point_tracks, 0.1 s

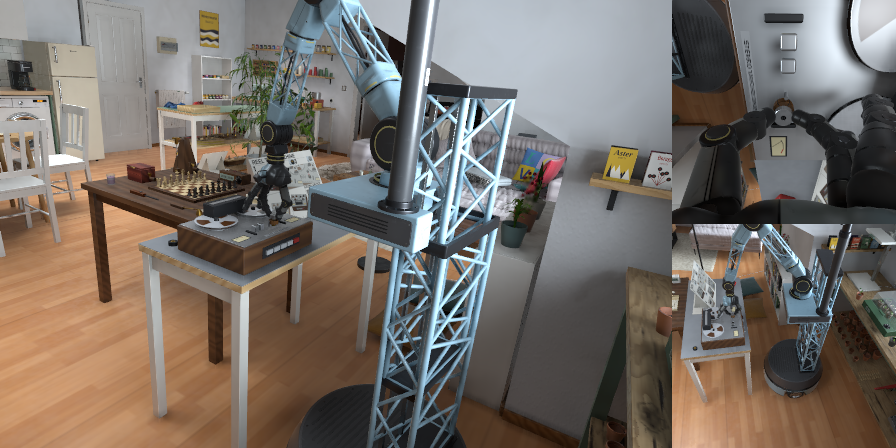R -218 -41 1545, -8 94 33, -82 -25 52, 20, tips 0 -24 176, 30 107 171, 0 20 178, -30 98 175. Base. Camera 630, 8 -94 -33
0: (274.0, 177.9, 1.506)
1: (277.1, 212.6, 1.535)
2: (268.5, 209.9, 1.556)
3: (0.000, -0.024, 0.176)
4: (0.030, 0.107, 0.171)
5: (0.000, 0.020, 0.178)
6: (-0.030, 0.098, 0.175)
base: (0.000, 0.000, 0.000)

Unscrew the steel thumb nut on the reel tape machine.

0: (274.3, 177.5, 1.507)
1: (276.8, 211.3, 1.545)
2: (269.7, 210.5, 1.547)
3: (0.000, -0.011, 0.171)
4: (0.030, 0.101, 0.174)
5: (0.000, 0.001, 0.170)
6: (-0.030, 0.094, 0.176)
